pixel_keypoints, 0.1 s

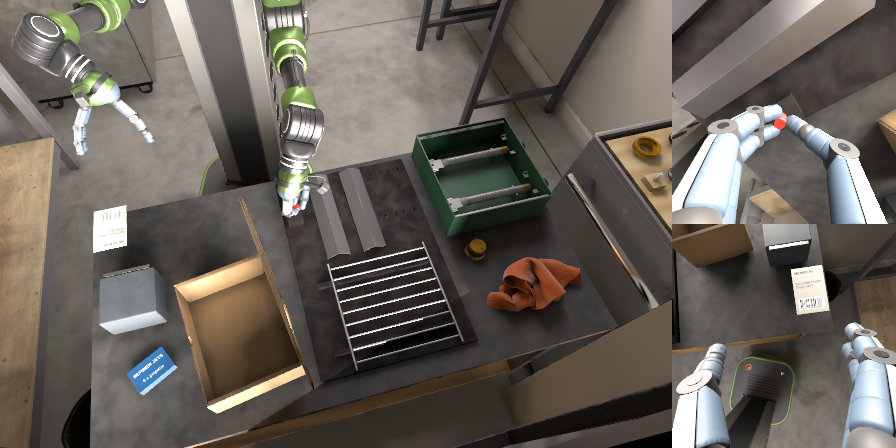R -498 -186 992, 10 86 50, -98 18 -11, 126, tips 0 -75 146, 12 74 147, -12 74 147. L -99 -42 1087, 0 50 86, -38 80 -47, 3, tips 0 10 145, 12 -11 146, -12 -11 146. Base. Camera 982, 0 -51 -86

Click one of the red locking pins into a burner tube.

R260296500313368500246384500 L478421481479470484481463481t500493497i500505498m500507498 B500500500
